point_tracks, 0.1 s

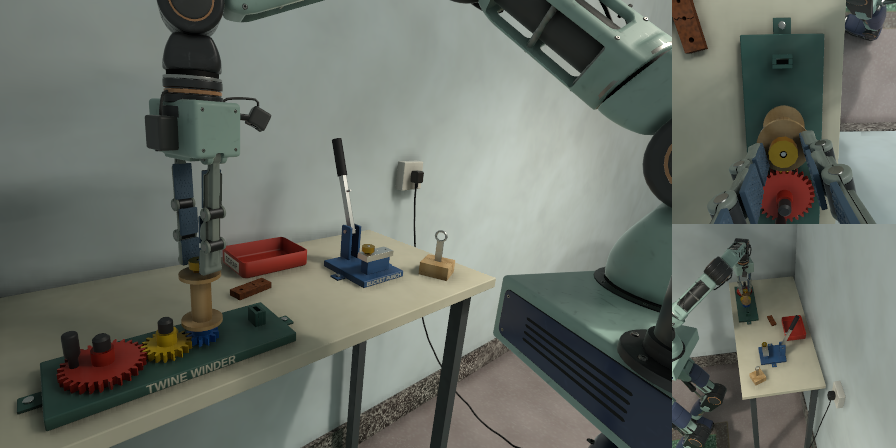R -173 35 487, -6 96 27, 79 21 -58, 34. Camera 316, 5 -96 -27
0: (194.8, 154.6, 0.455)
1: (186.2, 245.4, 0.503)
2: (210.9, 256.0, 0.472)

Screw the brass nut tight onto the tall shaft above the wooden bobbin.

0: (195.2, 155.0, 0.457)
1: (179.2, 248.2, 0.493)
2: (218.4, 253.1, 0.484)
